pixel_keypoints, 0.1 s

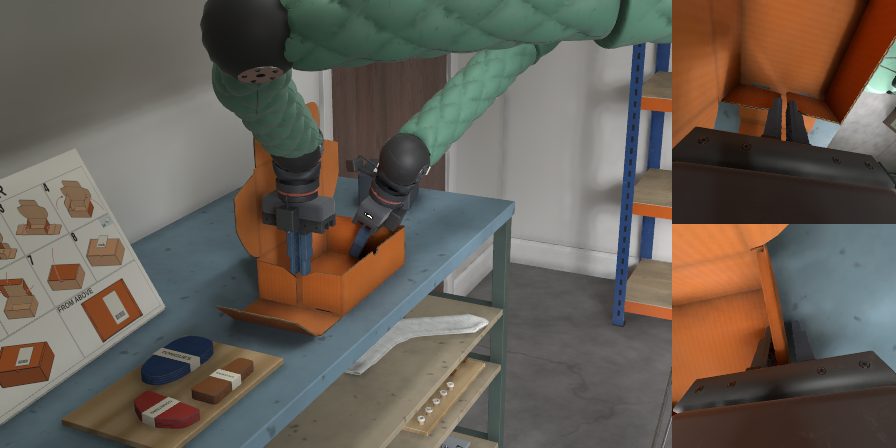R 44 42 1907, -36 74 56, 45 -39 80, 23. L -58 69 1688, 2 94 35, 88 15 -45, 8. Base. Camera 724, -2 -94 -35

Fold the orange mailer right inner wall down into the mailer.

R547464500516542501526527501 L460460501472566500455561502 B500500500
